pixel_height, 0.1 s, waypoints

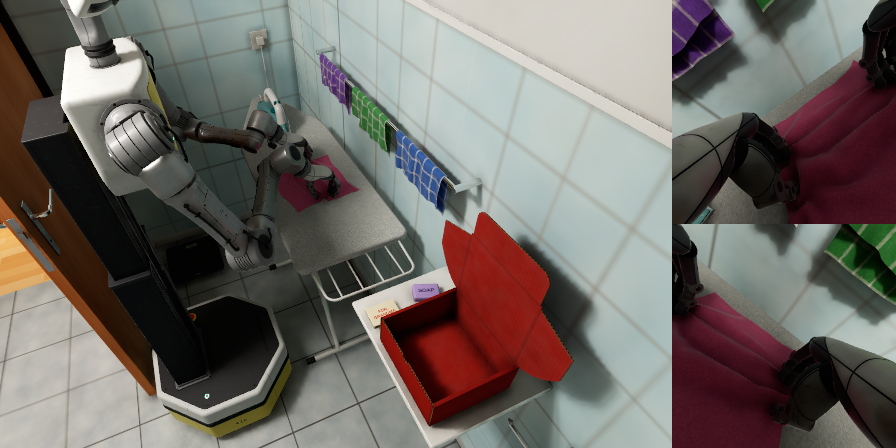R -100 964 1140, 2 100 1, 90 -2 43, 34, tips 15 28 134, 25 78 136, 7 77 135, -11 77 131. L -193 963 1322, 3 100 1, -90 3 -43, 36, tips 15 -26 134, 25 -79 136, 6 -77 136, -11 -78 131. Base. Camera 999, -4 70 71, 100 6 0

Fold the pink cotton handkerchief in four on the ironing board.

R321194030500500500508t499493501i500500500m500500500r500499500 L298163030500500501505t499504500i500502499m500500500r500502500 B500501500
